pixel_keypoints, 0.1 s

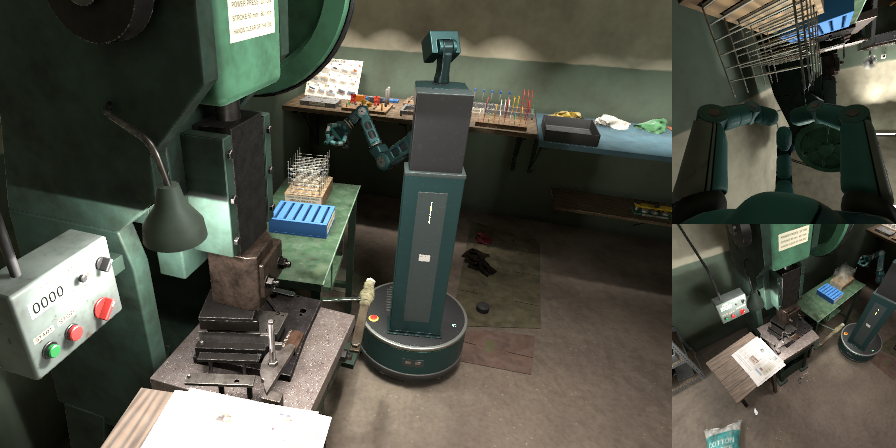R -37 -384 2246, -53 57 -63, 57 -30 -76, 16, tips 0 -16 137, 14 8 137, -14 8 136. Base. Camera 1754, 3 -88 -47

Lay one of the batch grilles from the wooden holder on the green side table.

R495358500484382501488378502t500500500i500500500m500500500
